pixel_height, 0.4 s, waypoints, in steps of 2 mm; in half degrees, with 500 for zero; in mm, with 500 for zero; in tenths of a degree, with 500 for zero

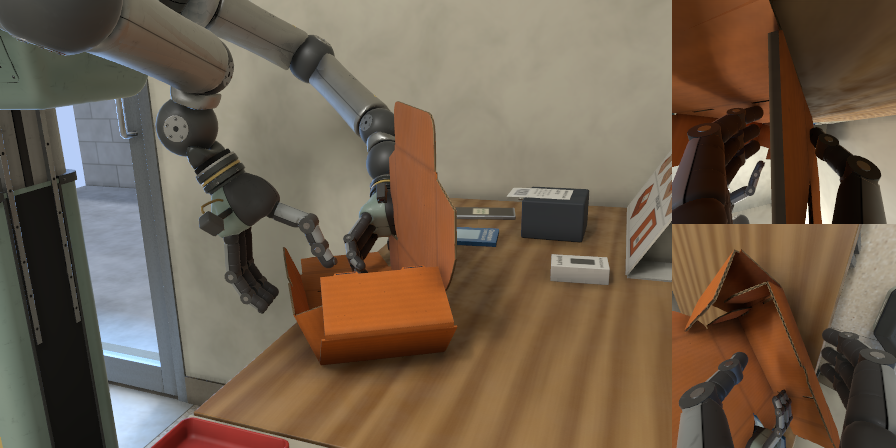R -70 289 770, 53 84 -12, -82 54 20, 86, tips 0 -52 146, 23 51 147, 0 52 147, -23 51 147. L 62 336 908, -9 54 -84, 97 -14 -19, 56, tips 0 38 145, 23 -32 147, 0 -36 146, -23 -36 146. Base. Camera 1135, -1 28 96, 100 5 0

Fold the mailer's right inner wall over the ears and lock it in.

R294266422501519508518t500490499i500509499m500508500r500508500 L381276392503502499485t500489498i500488502m500500500r500500500 B500500500
